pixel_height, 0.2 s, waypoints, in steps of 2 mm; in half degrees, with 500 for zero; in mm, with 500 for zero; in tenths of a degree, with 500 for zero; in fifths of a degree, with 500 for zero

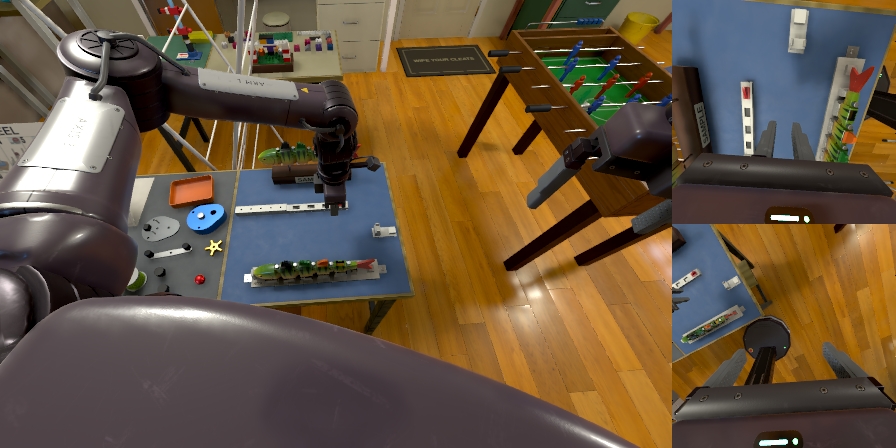R 308 269 181, 0 100 0, 95 0 -30, 110. L -6 569 393, 0 100 0, 6 0 -100, 22. Base. Head 18 59. Camera 1498, 0 86 51, 100 0 0

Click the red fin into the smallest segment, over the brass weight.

R589209614 L337195457500499500500 B500500500
